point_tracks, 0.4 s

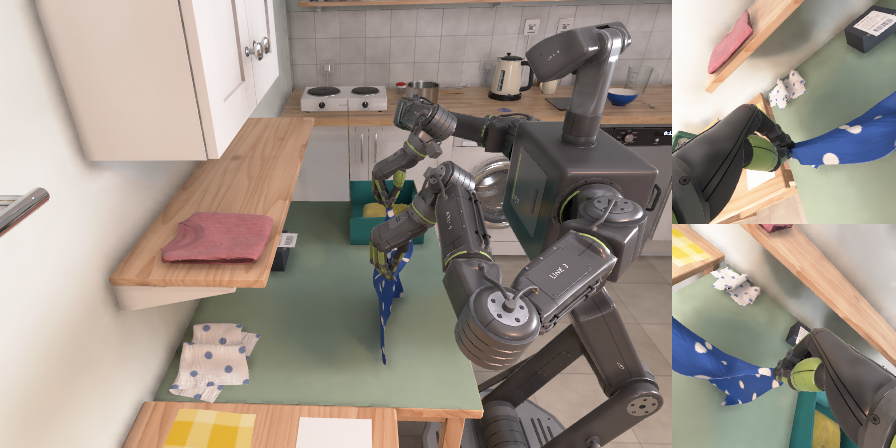R 127 -50 1093, 2 87 50, -100 -1 6, 0, tips 13 43 125, 21 46 124, 4 50 127, -13 47 122, -28 49 109. L 109 89 921, 3 86 51, 100 -1 -5, 0, tips 12 -42 124, 22 -51 126, 6 -50 125, -13 -47 122, -28 -49 110. Base. Camera 1625, -3 -86 -51
0: (389.0, 156.2, 1.033)
1: (391.2, 202.6, 1.093)
2: (382.9, 202.5, 1.094)
3: (0.013, 0.043, 0.125)
4: (0.021, 0.046, 0.124)
5: (0.004, 0.050, 0.127)
6: (-0.013, 0.047, 0.122)
7: (-0.028, 0.049, 0.109)
10: (389.9, 215.5, 0.860)
11: (393.1, 266.4, 0.921)
12: (383.3, 266.4, 0.922)
13: (0.012, -0.042, 0.124)
14: (0.022, -0.051, 0.126)
15: (0.006, -0.050, 0.125)
16: (-0.013, -0.047, 0.122)
17: (-0.028, -0.049, 0.110)
base: (0.000, 0.000, 0.000)

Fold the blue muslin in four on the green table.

0: (378.6, 163.9, 1.044)
1: (381.4, 209.4, 1.104)
2: (373.3, 209.3, 1.105)
3: (0.020, 0.084, 0.102)
4: (0.019, 0.026, 0.114)
5: (0.005, 0.036, 0.119)
6: (-0.013, 0.046, 0.121)
7: (-0.028, 0.050, 0.109)
10: (377.6, 226.2, 0.874)
11: (381.6, 275.6, 0.934)
12: (372.0, 275.6, 0.935)
13: (0.021, -0.079, 0.102)
14: (0.018, -0.027, 0.114)
15: (0.005, -0.039, 0.119)
